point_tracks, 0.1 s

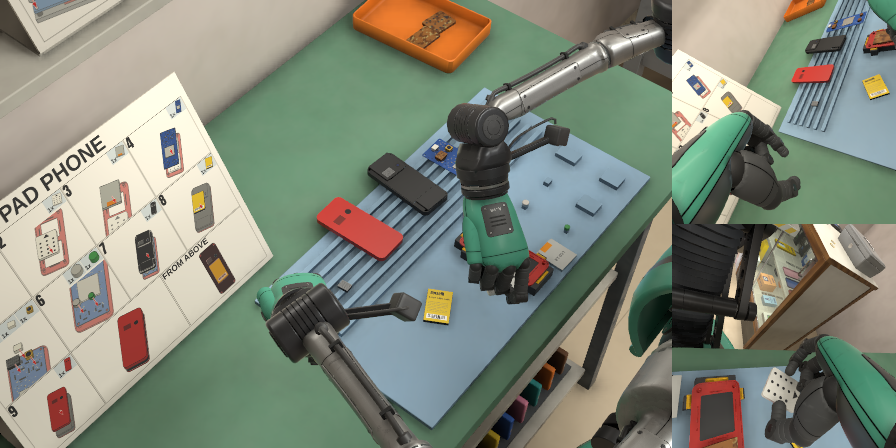R 215 76 1379, 1 62 78, 25 76 -61, 20, tips 17 22 107, 17 70 108, 6 44 67, -10 41 60, -22 40 54. L -28 135 1231, 1 63 78, 17 77 -62, 15, tips 15 -26 124, 15 -68 125, 6 -44 75, -10 -40 66, -21 -39 60. Base. Camera 1180, -1 -63 -78
0: (510.5, 224.2, 1.285)
1: (494.3, 269.4, 1.391)
2: (504.8, 293.6, 1.367)
3: (0.017, 0.022, 0.107)
4: (0.017, 0.070, 0.108)
5: (0.006, 0.044, 0.067)
6: (-0.010, 0.041, 0.060)
7: (-0.022, 0.040, 0.054)
10: (307.8, 278.5, 1.138)
11: (313.3, 351.5, 1.220)
12: (308.6, 326.4, 1.242)
13: (0.015, -0.026, 0.124)
14: (0.015, -0.068, 0.125)
15: (0.006, -0.044, 0.075)
16: (-0.010, -0.040, 0.066)
17: (-0.021, -0.039, 0.060)
base: (0.000, 0.000, 0.000)

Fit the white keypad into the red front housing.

0: (516.9, 214.5, 1.295)
1: (504.6, 261.4, 1.400)
2: (507.1, 283.6, 1.377)
3: (0.017, 0.024, 0.106)
4: (0.018, 0.066, 0.107)
7: (-0.021, 0.040, 0.054)
10: (307.9, 278.5, 1.138)
11: (313.4, 351.6, 1.220)
12: (308.6, 326.4, 1.242)
15: (0.006, -0.043, 0.074)
